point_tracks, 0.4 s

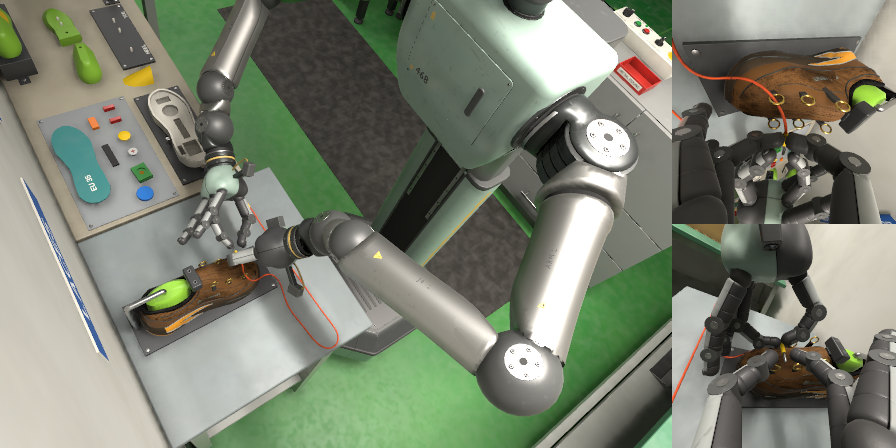R -198 30 912, 21 96 -16, -62 1 -78, 13, tips 0 -16 145, 23 100 132, 0 14 147, -23 100 132. L -189 66 911, -79 21 58, -56 15 -82, 0, tips 0 11 129, 23 -85 142, 0 -7 131, -23 -84 142. Base. Camera 1779, 20 -47 -86
0: (223.0, 180.1, 0.931)
1: (240.2, 238.1, 0.925)
2: (227.1, 238.7, 0.899)
3: (0.000, -0.016, 0.145)
4: (0.023, 0.100, 0.132)
5: (0.000, 0.014, 0.147)
6: (-0.023, 0.100, 0.132)
10: (282.5, 245.0, 0.841)
11: (234.4, 257.6, 0.902)
12: (241.9, 255.5, 0.919)
13: (0.000, 0.011, 0.129)
14: (0.023, -0.085, 0.142)
15: (0.000, -0.007, 0.131)
16: (-0.023, -0.084, 0.142)
base: (0.000, 0.000, 0.000)

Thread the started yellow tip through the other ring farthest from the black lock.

0: (207.8, 184.1, 0.958)
1: (234.0, 236.2, 0.946)
2: (220.3, 238.3, 0.921)
4: (0.023, 0.104, 0.128)
6: (-0.023, 0.104, 0.128)
10: (279.5, 232.2, 0.845)
11: (238.2, 261.6, 0.905)
12: (245.8, 259.7, 0.921)
13: (0.000, 0.007, 0.127)
14: (0.023, -0.085, 0.141)
15: (0.000, -0.002, 0.128)
